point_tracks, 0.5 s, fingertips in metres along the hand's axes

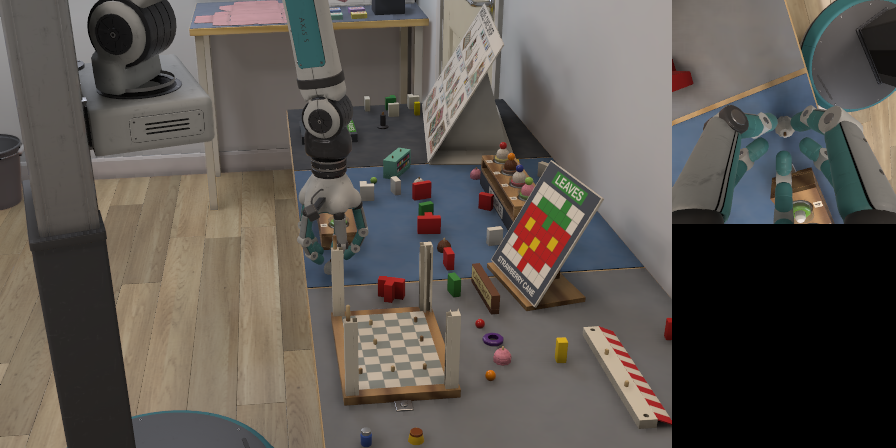R -8 49 1599, 2 91 42, -33 -39 86, 34, tips 0 -25 147, 24 -8 146, 15 20 146, -15 20 146, -24 -8 146. Base. Camera 756, -3 -91 -42
0: (328.6, 187.6, 1.549)
1: (335.4, 257.7, 1.576)
2: (325.2, 244.7, 1.622)
3 thumb: (0.000, -0.025, 0.147)
4 index: (0.024, -0.008, 0.146)
5 middle: (0.015, 0.020, 0.146)
6 ring: (-0.015, 0.020, 0.146)
7 little: (-0.024, -0.008, 0.146)
base: (0.000, 0.000, 0.000)

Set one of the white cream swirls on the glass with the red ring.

0: (329.0, 199.9, 1.558)
1: (335.9, 269.4, 1.585)
2: (325.7, 256.1, 1.632)
5 middle: (0.015, 0.021, 0.147)
6 ring: (-0.015, 0.020, 0.147)
7 little: (-0.025, -0.008, 0.146)
